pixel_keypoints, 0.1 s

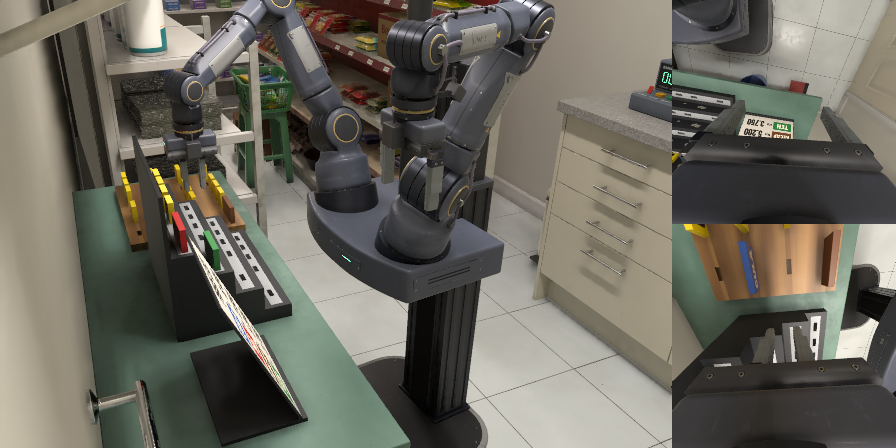R -328 -93 1436, 0 89 45, 92 -18 35, 26. L 116 -57 991, 0 89 45, 49 39 -78, 110. Base. Camera 724, 0 -89 -45

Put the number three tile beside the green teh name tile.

R352365536348438535366435535 L575337500 B500500500
